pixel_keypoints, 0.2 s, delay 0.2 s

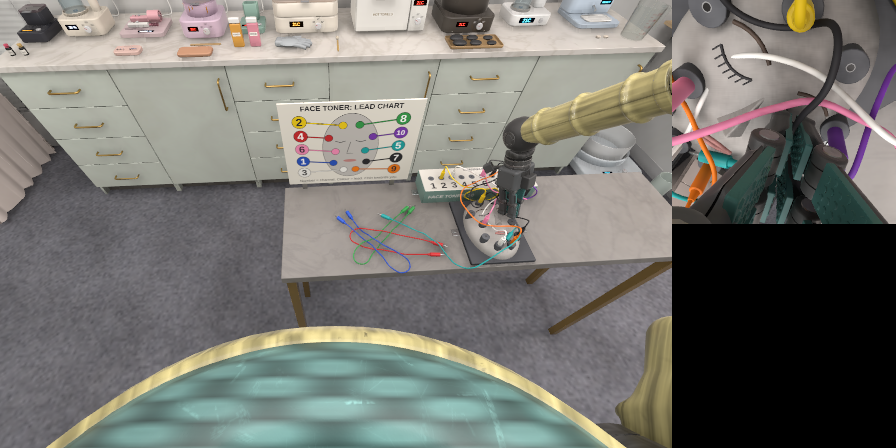R 506 -42 931, 17 79 59, 84 -43 34, 3. Base. Camera 808, 0 -60 -80

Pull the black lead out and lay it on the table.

R677424499669479501672476498 B500500500
